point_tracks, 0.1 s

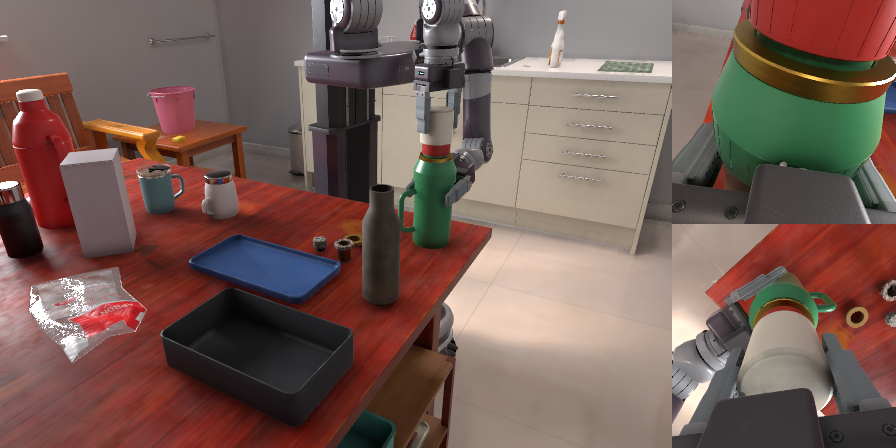R 213 -208 1025, 4 92 40, -86 23 -46, 67. L 206 -66 1074, -63 52 -58, -76 -25 60, 86. Base. Camera 1252, -3 -91 -41
0: (439.2, 63.6, 0.977)
1: (452.0, 120.7, 1.045)
2: (420.3, 126.4, 1.005)
10: (455.3, 168.3, 1.144)
11: (408.2, 188.1, 1.106)
12: (450.6, 198.5, 1.042)
base: (0.000, 0.000, 0.000)

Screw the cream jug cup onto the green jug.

0: (440.5, 65.8, 0.977)
1: (450.4, 123.0, 1.044)
2: (422.5, 128.0, 1.008)
10: (455.3, 168.4, 1.144)
11: (410.7, 188.8, 1.102)
12: (447.8, 197.9, 1.046)
